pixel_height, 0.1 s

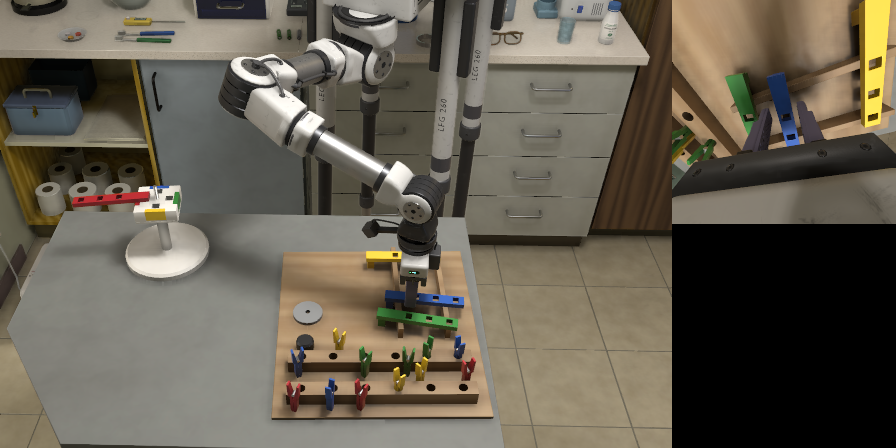R 141 975 958, -1 100 1, 12 -1 99, 36. Base. Camera 1030, 0 64 76, 100 0 0

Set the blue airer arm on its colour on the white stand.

R410293048500500500479 B500500500
